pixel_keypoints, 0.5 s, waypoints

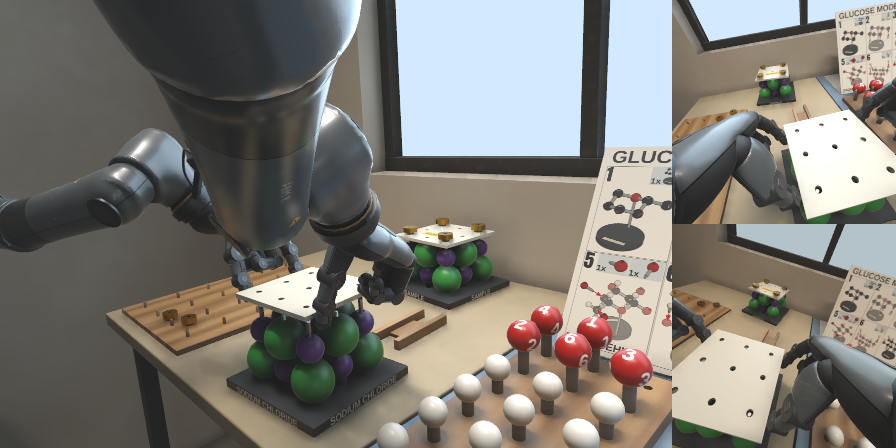R 21 93 551, -19 87 45, 79 -13 60, 45, tips 14 3 124, 27 87 125, 6 44 73, -13 40 65. L -89 80 659, 38 92 -14, -61 13 -78, 42, tips 14 -6 123, 27 -86 125, 6 -44 73, -13 -40 65. Base. Camera 329, -8 -98 -20

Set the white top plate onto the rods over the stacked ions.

R539495508493640510534620505t503499500i500500500m500500500r500500501 L406478500419605497453588502t503500500i500501500m500500500r500499500 B500500500
